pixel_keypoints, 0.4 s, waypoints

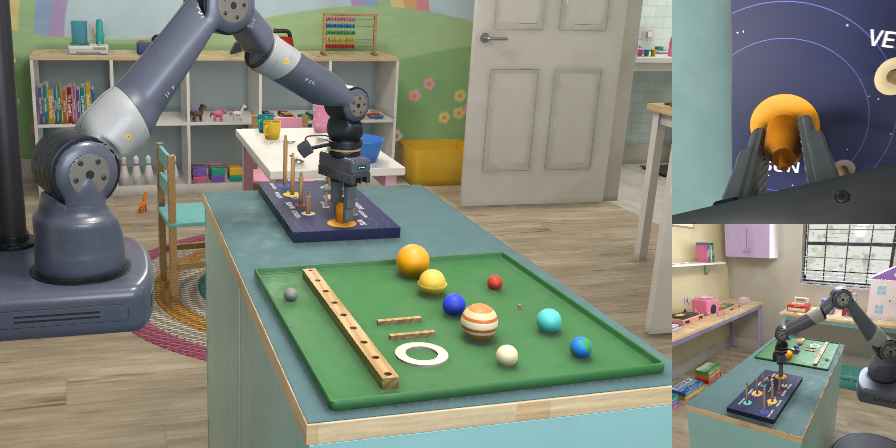R 13 -22 1737, -3 96 29, -61 -25 76, 27. Base. Camera 523, 3 -96 -29

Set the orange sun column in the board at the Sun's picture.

R507396500504485505506481495
